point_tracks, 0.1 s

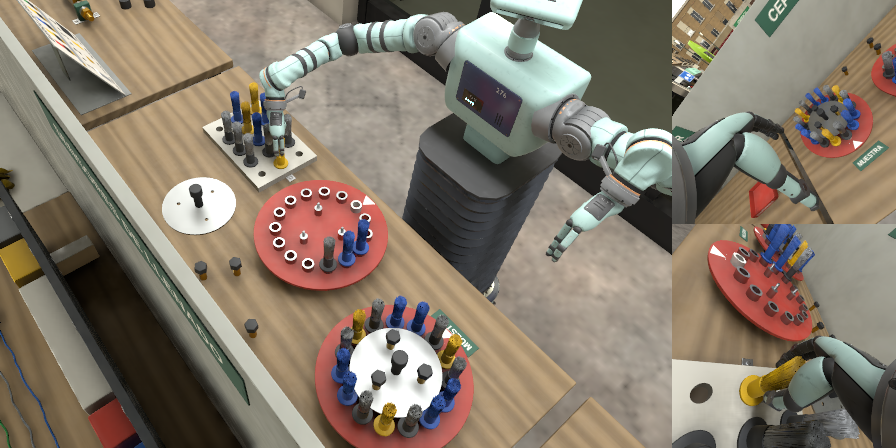R -167 -229 1652, -4 60 80, -1 80 -60, 32, tips 12 17 105, 20 62 105, 6 62 105. L 435 30 1036, -5 60 80, 78 -48 40, 81, tips 13 10 103, 18 -89 104, 3 -90 105. Base. Camera 1291, 4 -59 -80
0: (277.2, 116.0, 1.556)
1: (279.6, 140.0, 1.668)
2: (278.3, 152.6, 1.637)
3: (0.012, 0.017, 0.105)
4: (0.020, 0.062, 0.105)
5: (0.006, 0.062, 0.105)
10: (594.9, 198.7, 0.940)
11: (583.8, 226.1, 1.056)
12: (551.1, 252.9, 1.016)
13: (0.013, 0.010, 0.103)
14: (0.018, -0.089, 0.104)
15: (0.003, -0.090, 0.105)
base: (0.000, 0.000, 0.000)

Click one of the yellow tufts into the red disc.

0: (277.6, 120.4, 1.568)
1: (279.6, 145.9, 1.675)
2: (278.8, 154.3, 1.654)
3: (0.013, 0.025, 0.104)
4: (0.020, 0.055, 0.105)
5: (0.005, 0.056, 0.105)
10: (595.0, 198.9, 0.940)
11: (583.9, 226.2, 1.057)
12: (551.2, 253.0, 1.016)
